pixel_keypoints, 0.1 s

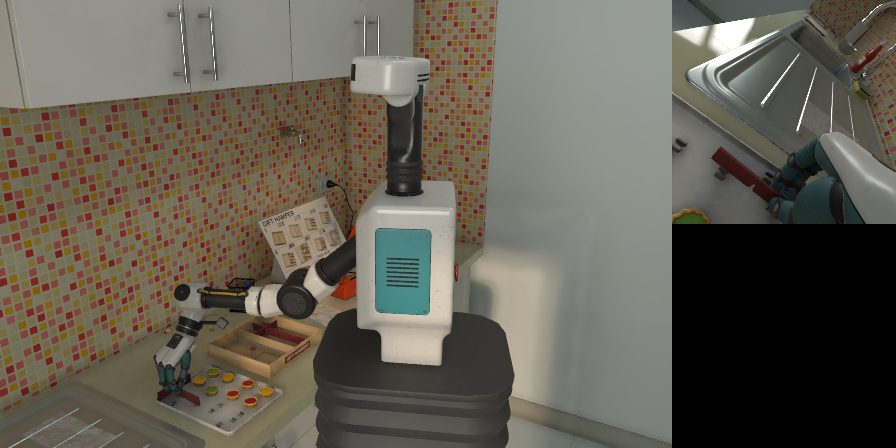R -406 418 1488, -1 97 25, -55 20 -81, 0, tips 15 40 124, 23 54 125, 6 52 126, -10 40 59, -21 40 54. Base. Camera 860, -2 -96 -29

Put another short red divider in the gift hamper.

R341662500346723500340729500t501512496i500496499m499493497r500501498l500501499 B500500500
